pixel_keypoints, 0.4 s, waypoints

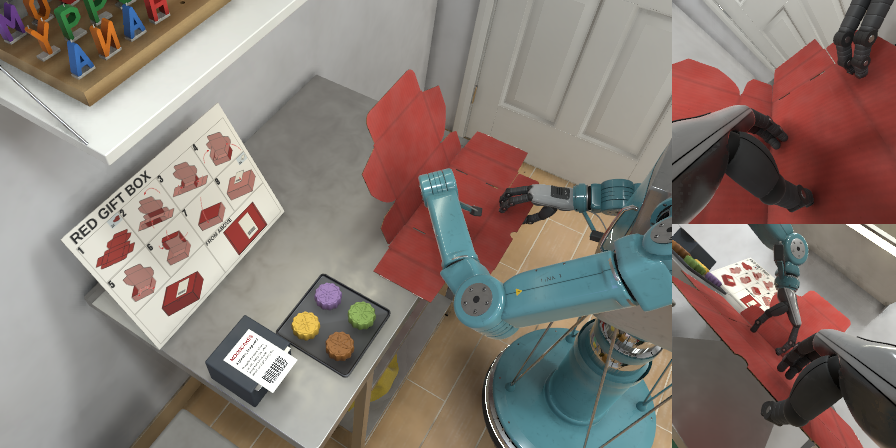R 413 -24 1411, -56 38 74, -79 -51 -34, 45, tips 15 17 124, 21 77 125, 4 76 125. L 237 -33 1407, 0 60 80, -21 78 -59, 70, tips 15 -4 125, 22 -90 125, 4 -88 125. Base. Camera 1116, 0 -60 -80

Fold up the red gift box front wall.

R718432482685476482666457483t500500500i500500500m500500500 L608430504598502505602460502t500497500i500501500m500494501 B500500500
